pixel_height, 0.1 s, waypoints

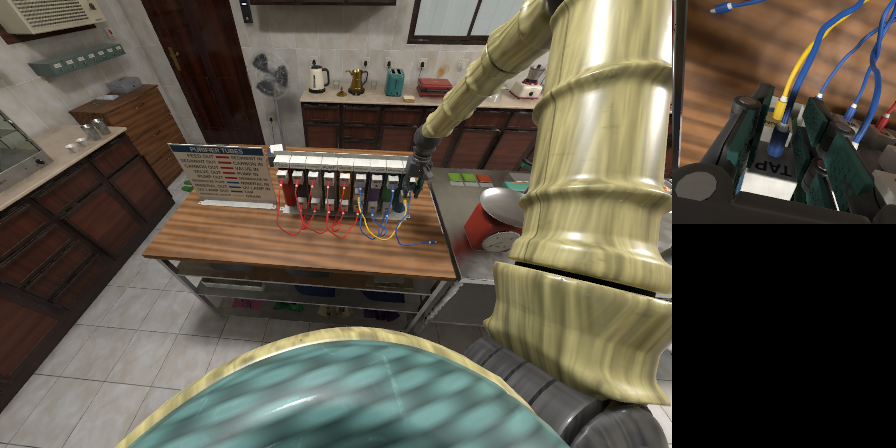R 305 591 714, 0 100 0, -100 0 8, 30. Base. Head -17 48. Camera 826, 0 74 67, 100 0 0

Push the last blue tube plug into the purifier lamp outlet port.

R411188255501501500499 B500500500 E498499
